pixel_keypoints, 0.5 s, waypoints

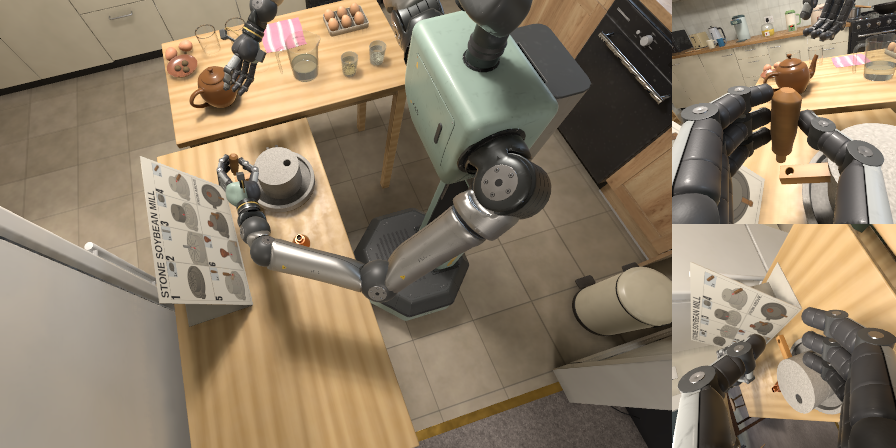R -313 -415 1088, -47 82 33, 19 -27 95, 33, tips 0 -26 145, 23 24 147, 0 24 147, -23 25 146. L -290 -171 1035, -36 -82 45, 92 -22 33, 21, tips 0 21 145, 23 -18 146, 0 -18 147, -23 -18 146. Base. Camera 1065, -4 -41 -91

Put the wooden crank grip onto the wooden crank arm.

R411235500391291496401294504t500500500i500500500m500500500r500500500 L414460533401411517393417527t500490497i500506498m500506498r500505498 B500500500
